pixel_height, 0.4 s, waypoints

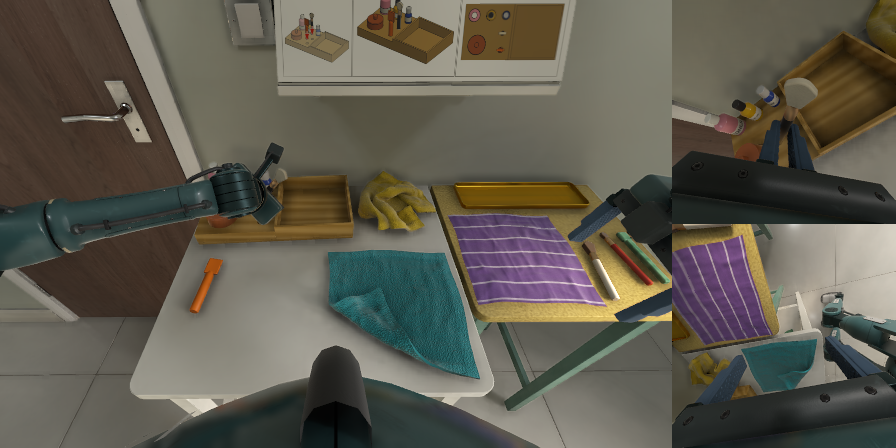R 354 333 238, -17 98 9, 0 9 -100, 110. L -154 424 500, -3 65 76, 68 57 -47, 12. Base. Head 0 46. Camera 538, 0 72 70, 100 0 0

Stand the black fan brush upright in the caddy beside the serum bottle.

L259185121507469462495
